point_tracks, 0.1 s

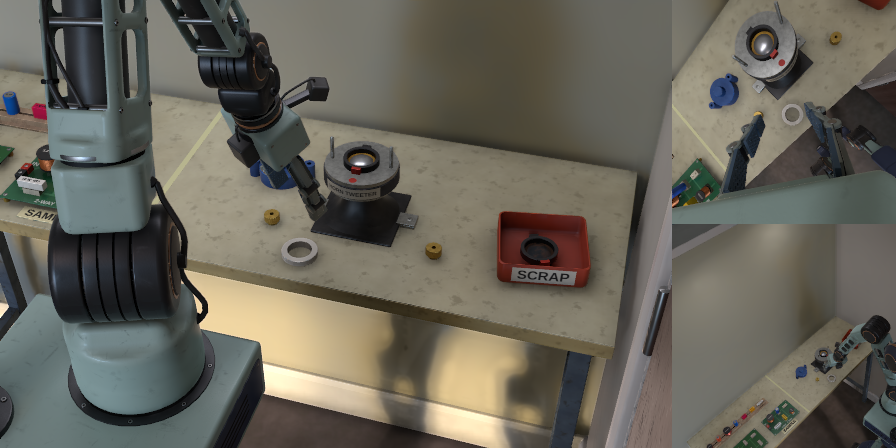R -56 -46 1331, 22 51 83, 66 55 -51, 72. Base. Camera 944, -2 -76 -64
0: (271.5, 140.2, 1.231)
1: (274.3, 172.8, 1.354)
2: (316.5, 207.7, 1.307)
base: (0.000, 0.000, 0.000)

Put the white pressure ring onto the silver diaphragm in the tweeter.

0: (269.4, 167.2, 1.251)
1: (269.2, 199.2, 1.373)
2: (321.6, 222.0, 1.333)
